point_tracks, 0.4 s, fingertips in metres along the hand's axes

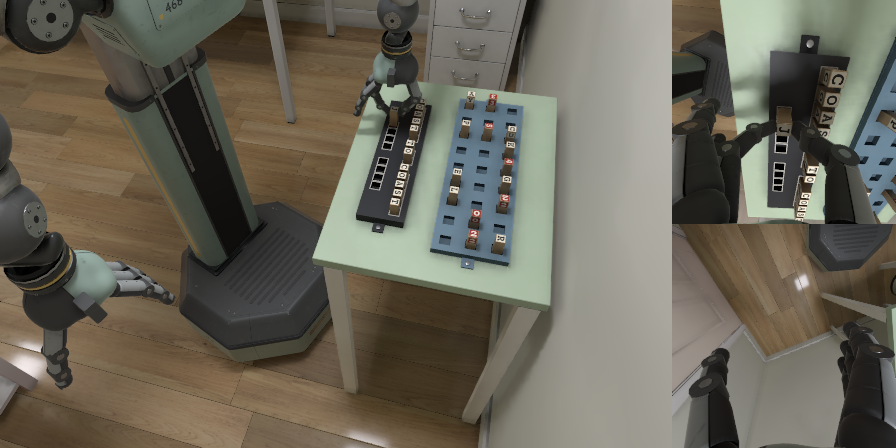R -285 134 634, 7 58 81, 59 -68 44, 126, tips 0 -75 145, 23 74 147, 0 74 147, -23 74 147. L 128 -254 1102, 7 58 81, 96 18 -21, 13, tips 0 16 144, 23 -78 145, 0 -14 146, -23 -78 145. Base. Camera 803, -7 -59 -81
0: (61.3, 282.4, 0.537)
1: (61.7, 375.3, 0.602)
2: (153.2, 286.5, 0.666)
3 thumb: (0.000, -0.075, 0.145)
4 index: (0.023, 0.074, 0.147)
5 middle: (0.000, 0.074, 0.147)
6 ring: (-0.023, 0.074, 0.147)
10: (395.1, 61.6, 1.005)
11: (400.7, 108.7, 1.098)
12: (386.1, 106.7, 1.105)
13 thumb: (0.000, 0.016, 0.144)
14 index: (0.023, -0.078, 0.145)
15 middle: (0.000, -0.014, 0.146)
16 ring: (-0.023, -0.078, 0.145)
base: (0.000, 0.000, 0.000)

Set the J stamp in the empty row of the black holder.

0: (61.3, 282.2, 0.537)
1: (61.6, 375.0, 0.602)
2: (153.2, 286.4, 0.666)
10: (394.9, 67.4, 1.015)
11: (397.8, 113.2, 1.110)
12: (388.8, 112.0, 1.114)
13 thumb: (0.000, 0.009, 0.142)
15 middle: (0.000, -0.003, 0.142)
